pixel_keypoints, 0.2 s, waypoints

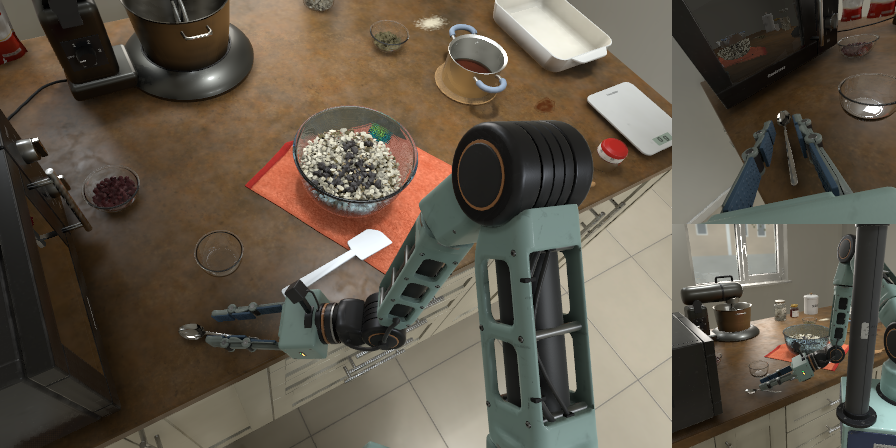R -191 176 788, -94 11 31, 8 -84 53, 32. Camera 818, 9 -52 -85

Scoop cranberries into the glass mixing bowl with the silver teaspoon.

R450651505
